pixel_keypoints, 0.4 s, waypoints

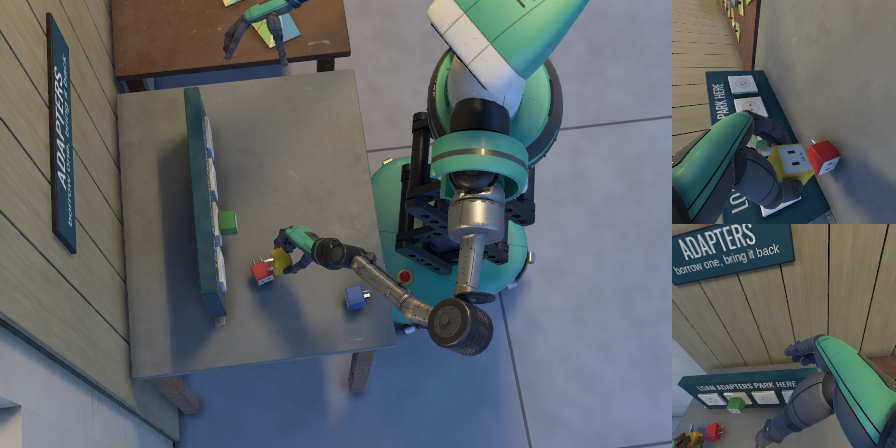R -167 -350 1883, -12 92 39, -99 -12 0, 96, tips 15 -12 123, 21 106 124, 4 106 125, -13 107 122, -28 104 102. L -118 78 2046, -64 50 58, 28 86 -43, 41, tips 15 -17 124, 24 -72 125, 6 -72 126, -10 -42 57, -22 -42 51. Base. Camera 2073, 2 -33 -94

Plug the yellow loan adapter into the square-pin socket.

R425165500 L463519493436566501432539498t502477495i499512497m499512496r500499499l500500500 B500500500
